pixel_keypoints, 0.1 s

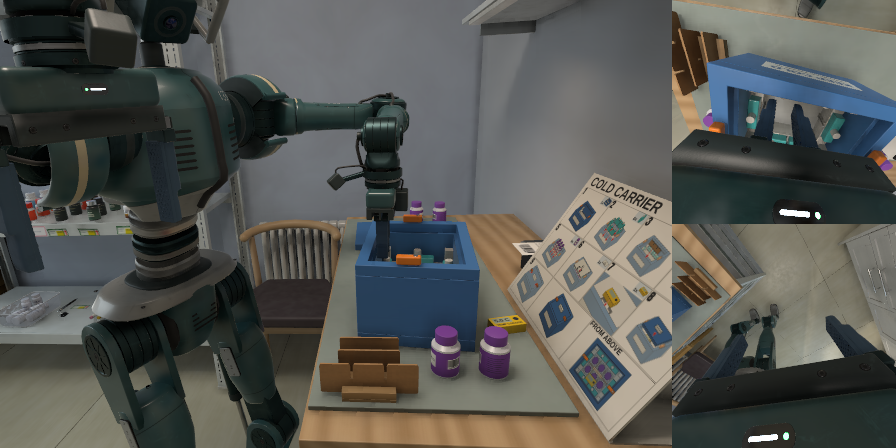R -186 3 333, 5 95 31, -49 29 -82, 110. L 89 46 765, 5 95 31, 20 -31 93, 23. Base. Camera 445, -5 -95 -31

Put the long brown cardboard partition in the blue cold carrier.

R237271500 L544412466546504465544514470 B500500500
